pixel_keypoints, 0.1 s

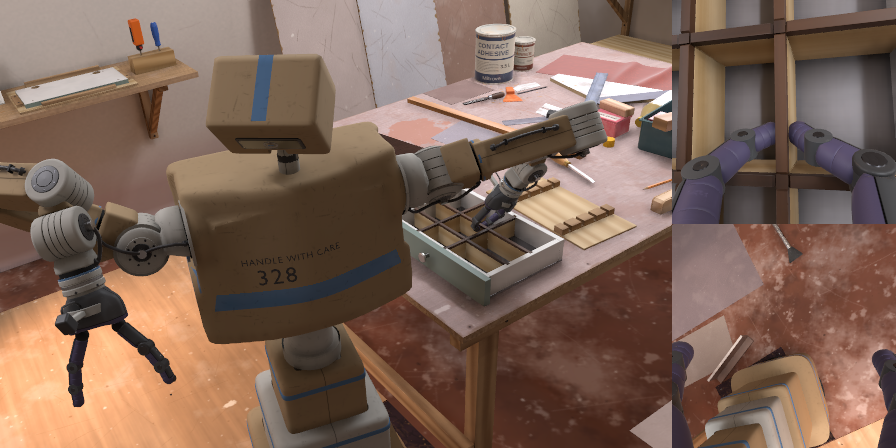R -312 236 974, 30 94 14, -94 27 18, 126, tips 0 -74 146, 0 74 147. L 374 6 1729, -31 61 73, 83 -20 52, 3, tips 0 10 145, 0 -9 146. Base. Camera 981, -8 -85 -52

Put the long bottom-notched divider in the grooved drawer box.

R258626500 L665458500647501501638505499t500504500i500496500 B500500500
